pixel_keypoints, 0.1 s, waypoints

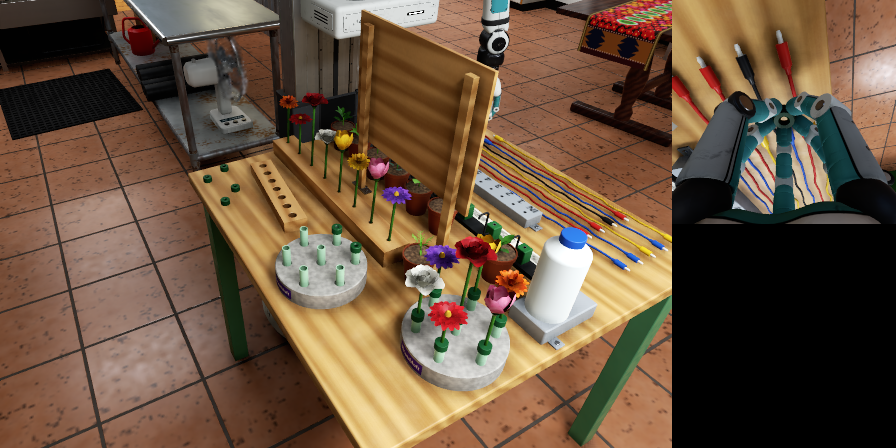R 457 -338 1619, -1 79 62, 77 40 -50, 18, tips 0 -18 146, 17 -6 147, 10 14 147, -10 13 146, -16 -5 147. Base. Camera 1578, 1 -79 -61

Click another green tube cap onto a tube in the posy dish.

R645266453635321453641324457t500510495i485505491m491486490r507489493l516504490 B501500500
